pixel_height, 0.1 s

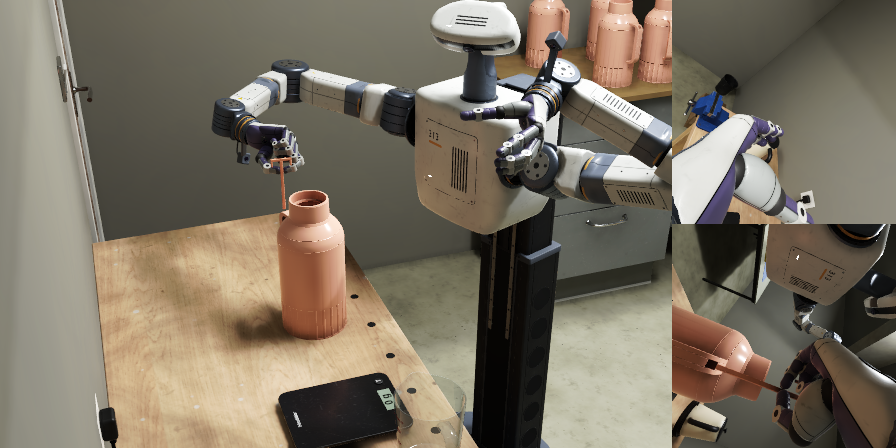R -135 734 1657, 12 29 -95, 99 -7 11, 0, tips 17 36 106, 19 54 108, 7 43 67, -10 40 60, -21 37 55. L 218 510 1275, -94 7 -34, -35 -22 91, 96, tips 15 12 123, 21 -106 124, 4 -106 125, -13 -107 122, -28 -104 102. Base. Camera 1056, -2 46 89, 100 3 0

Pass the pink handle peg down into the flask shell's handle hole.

R282176312500501500500t500503499i501497498m500500500r500500500l501500500 L484134546 B500500500
